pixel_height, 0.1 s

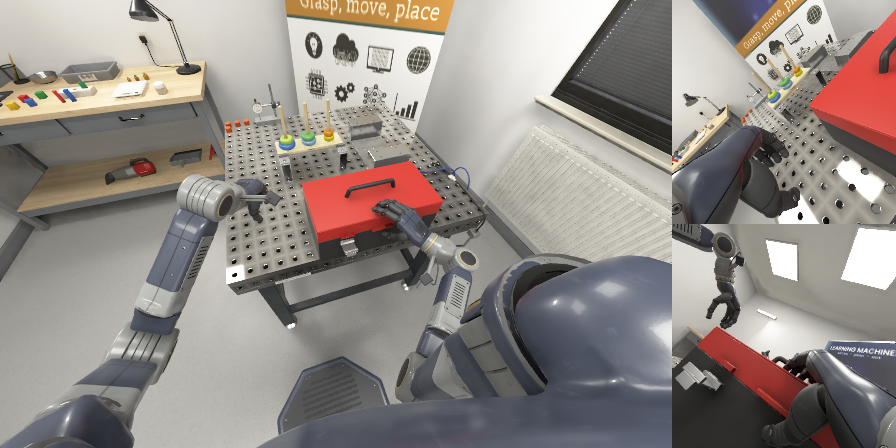R 138 535 418, -65 50 57, -38 -86 33, 81, tips 15 1 124, 21 97 125, 4 97 125, -13 95 122, -27 95 107. L -207 471 415, 0 99 14, -1 14 -99, 44, tips 15 -17 124, 21 -76 125, 4 -76 125, -13 -77 121, -28 -79 109. Camera 679, 0 79 61, 100 0 0

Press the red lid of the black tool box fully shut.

R380222142499500499496t500500500i501495501m500495500r500499500l500500500 L261208208500500500499t500500500m500500500r500500500l500500500
